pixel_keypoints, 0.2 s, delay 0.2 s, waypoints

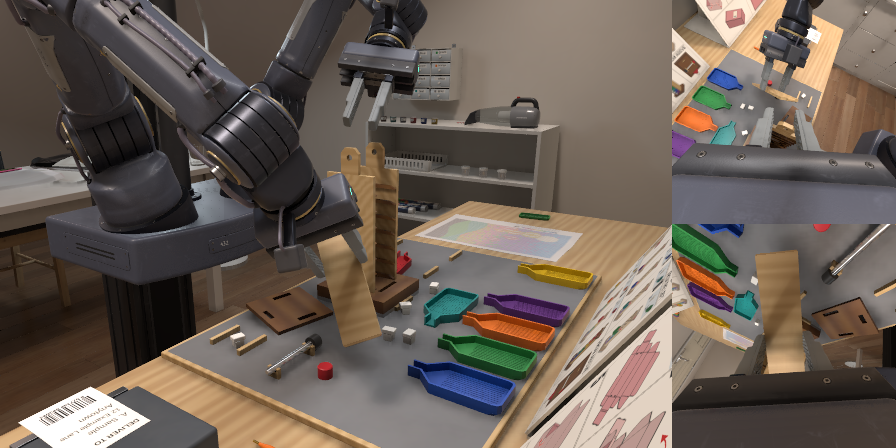R 3 44 671, 36 55 75, -92 34 19, 47. L 36 -149 753, -30 85 -44, -95 -20 25, 26. Base. Camera 354, -1 -96 -28

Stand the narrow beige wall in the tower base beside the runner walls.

R455465516520525516480543523 L540241477507337482539345490 B500500500
